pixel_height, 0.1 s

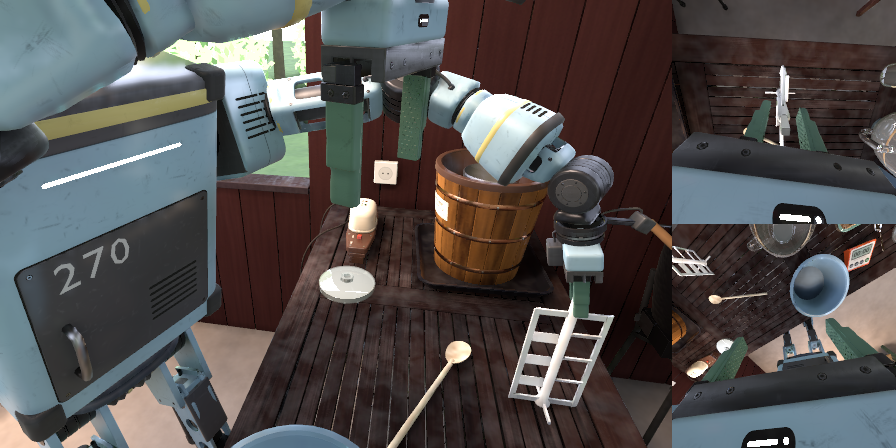R 38 113 318, 0 100 0, -52 0 -86, 110. L 403 428 531, 22 97 -8, -36 0 -93, 37. Base. Camera 675, 0 47 88, 100 0 0

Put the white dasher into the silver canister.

R381163561 L577302244500500500500 B500500500
